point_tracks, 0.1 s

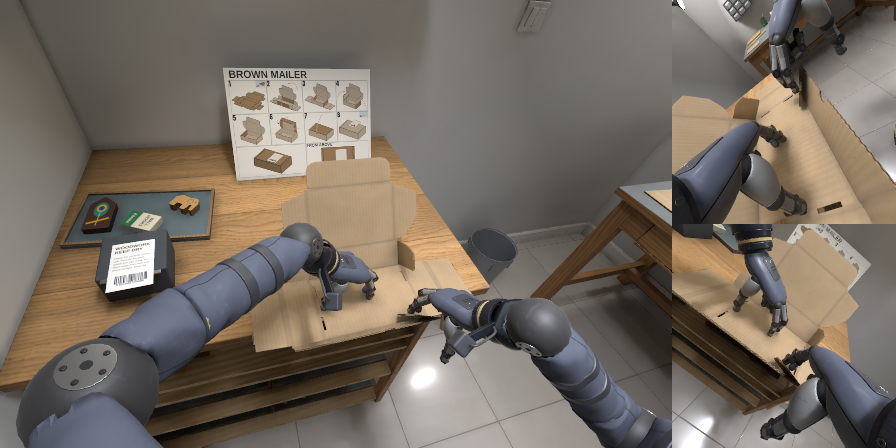R 179 205 618, -17 72 67, -36 -68 63, 89, tips 15 -5 125, 24 99 125, 6 99 125, -10 40 66, -22 39 60. L 23 158 689, -11 70 71, -91 21 -35, 86, tips 15 4 125, 24 -97 126, 6 -97 124, -9 -41 64, -22 -40 58. Base. Camera 1437, 11 -71 -70
0: (455.7, 294.7, 0.537)
1: (445.5, 357.5, 0.584)
2: (414.2, 306.4, 0.653)
3: (0.015, -0.005, 0.125)
4: (0.024, 0.099, 0.125)
5: (0.006, 0.099, 0.125)
6: (-0.010, 0.040, 0.066)
7: (-0.022, 0.039, 0.060)
10: (354.5, 263.0, 0.604)
11: (322.9, 305.1, 0.670)
12: (367.8, 290.6, 0.707)
13: (0.015, 0.004, 0.125)
14: (0.024, -0.097, 0.126)
15: (0.006, -0.097, 0.124)
16: (-0.009, -0.041, 0.064)
17: (-0.022, -0.040, 0.058)
base: (0.000, 0.000, 0.000)

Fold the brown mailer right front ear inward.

0: (459.7, 279.8, 0.552)
1: (449.1, 342.6, 0.597)
2: (417.4, 294.7, 0.666)
4: (0.024, 0.099, 0.126)
5: (0.007, 0.099, 0.126)
6: (-0.010, 0.040, 0.067)
7: (-0.021, 0.039, 0.060)
10: (354.8, 266.2, 0.611)
11: (322.1, 308.0, 0.675)
12: (366.9, 294.2, 0.714)
15: (0.006, -0.097, 0.125)
16: (-0.010, -0.041, 0.063)
17: (-0.021, -0.040, 0.058)
